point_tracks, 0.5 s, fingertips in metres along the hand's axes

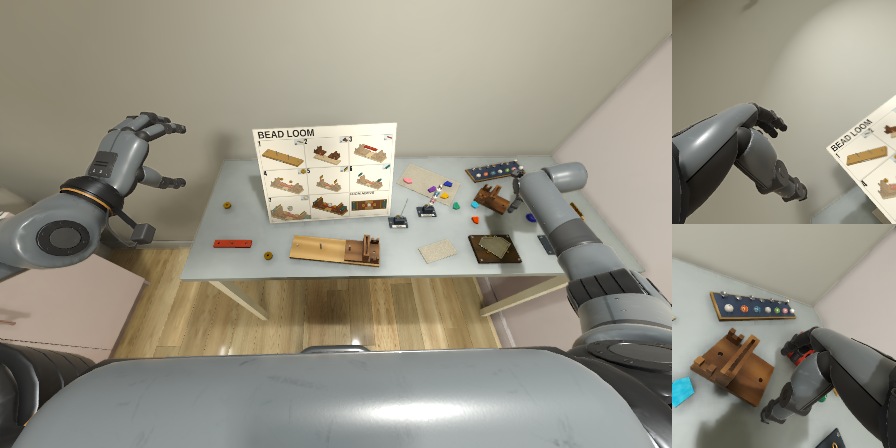R 623 -82 773, 0 56 83, 65 -63 42, 83, tips 17 -3 124, 28 96 125, 6 97 125, -17 97 121. L -310 -132 434, 11 -28 95, -9 95 29, 84, tips 17 4 123, 28 -96 125, 6 -98 125, -17 -97 121. Base. Camera 651, 0 -55 -83
0: (542.6, 173.5, 0.673)
1: (510.8, 208.2, 0.751)
2: (520.1, 190.8, 0.795)
3 thumb: (0.017, -0.003, 0.124)
4 index: (0.028, 0.096, 0.125)
5 middle: (0.006, 0.097, 0.125)
6 ring: (-0.017, 0.097, 0.121)
10: (107.6, 153.7, 0.319)
11: (177.7, 182.0, 0.449)
12: (171.7, 125.9, 0.419)
13 thumb: (0.017, 0.004, 0.123)
14 index: (0.028, -0.096, 0.125)
15 middle: (0.006, -0.098, 0.125)
16 ring: (-0.017, -0.097, 0.121)
base: (0.000, 0.000, 0.000)

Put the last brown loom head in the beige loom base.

0: (527.6, 176.0, 0.700)
1: (498.6, 209.4, 0.778)
2: (508.0, 192.2, 0.822)
4 index: (0.028, 0.097, 0.125)
6 ring: (-0.018, 0.097, 0.121)
10: (107.7, 153.7, 0.319)
11: (177.7, 182.0, 0.449)
12: (171.7, 125.9, 0.419)
14 index: (0.029, -0.096, 0.125)
15 middle: (0.006, -0.097, 0.125)
